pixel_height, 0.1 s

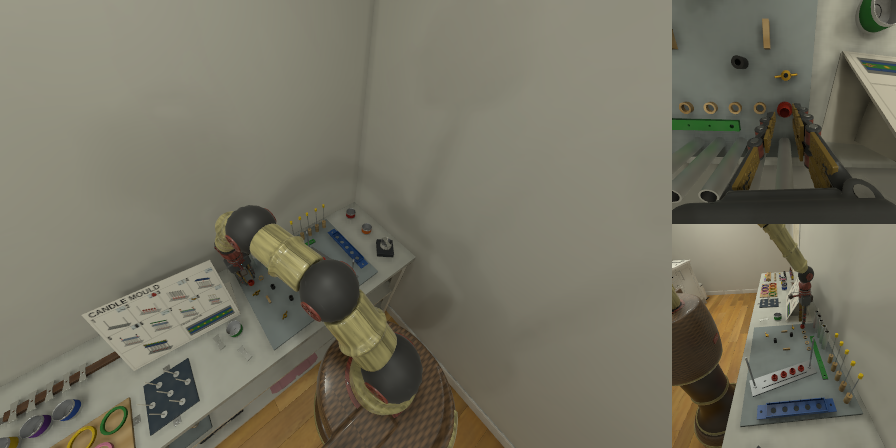R -411 975 500, 1 100 0, -77 1 -64, 28. Base. Camera 1054, 0 76 65, 100 -1 0

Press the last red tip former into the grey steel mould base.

R248277071 B500500500
